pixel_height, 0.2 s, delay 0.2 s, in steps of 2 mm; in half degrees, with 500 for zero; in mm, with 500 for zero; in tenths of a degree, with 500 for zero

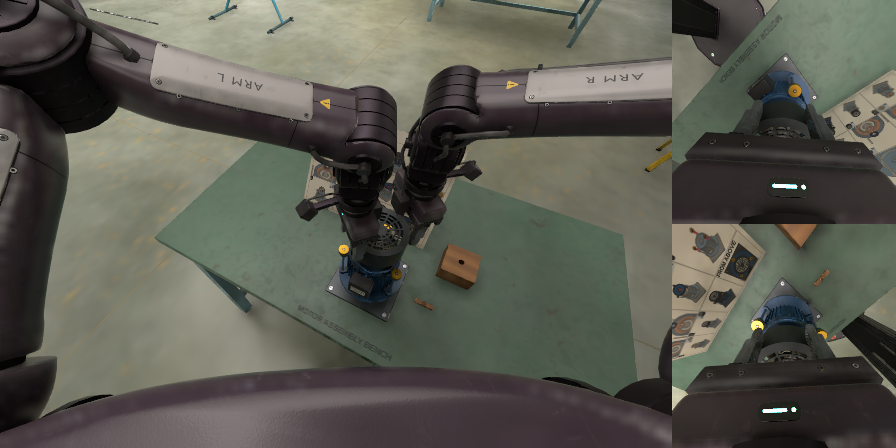R 151 469 318, 1 100 0, 29 0 -96, 61. L 32 469 281, -1 100 0, -30 0 96, 61. Base. Camera 1485, 0 82 57, 100 0 0

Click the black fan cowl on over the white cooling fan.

R406219521500500501499 L354232522500500498499 B500500500
